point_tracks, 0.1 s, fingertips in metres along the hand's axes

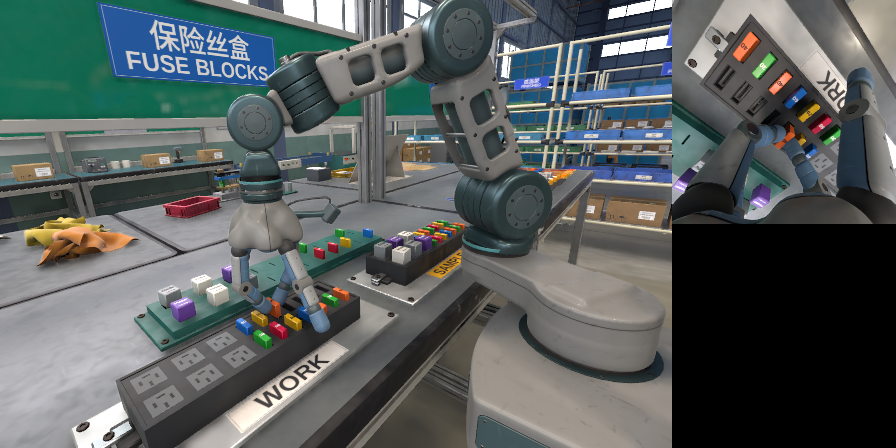R -99 117 502, 3 96 28, -68 23 -70, 4, tips 0 -10 157, 109 0 151, 0 13 157, -98 0 155. Base. Camera 326, -4 -96 -29
0: (264.2, 224.2, 0.468)
1: (277.3, 295.1, 0.511)
2: (264.9, 301.0, 0.494)
3 thumb: (0.000, -0.010, 0.157)
4 index: (0.109, 0.000, 0.151)
5 middle: (0.000, 0.013, 0.157)
6 ring: (-0.098, 0.000, 0.155)
base: (0.000, 0.000, 0.000)

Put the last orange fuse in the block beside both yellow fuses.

0: (265.5, 229.9, 0.472)
1: (277.4, 300.2, 0.513)
2: (267.0, 305.3, 0.499)
3 thumb: (0.000, -0.001, 0.152)
4 index: (0.109, 0.000, 0.150)
5 middle: (0.000, -0.003, 0.148)
6 ring: (-0.097, 0.000, 0.156)
